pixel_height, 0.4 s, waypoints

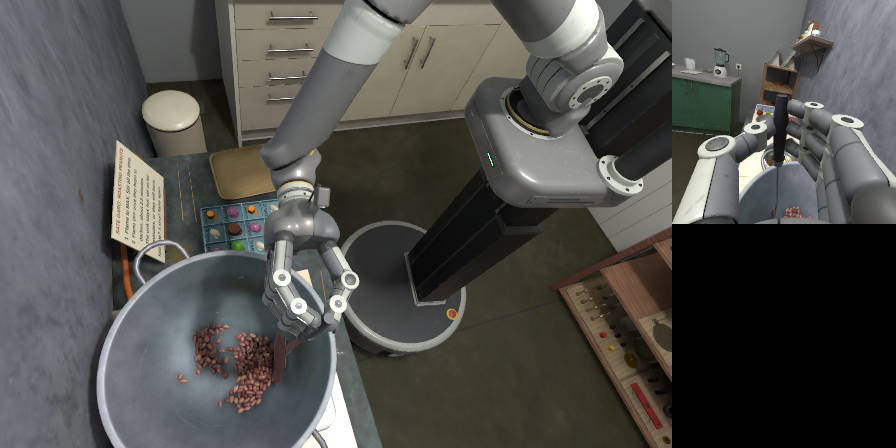R 59 495 133, 18 0 -98, -97 -16 -17, 9, tips 0 -22 175, 30 11 178, 0 11 178, -30 11 177. Base. Camera 950, 16 86 49, 98 -18 0

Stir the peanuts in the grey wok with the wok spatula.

R286321429499500520491t500529486i500485493m500482491r500486494
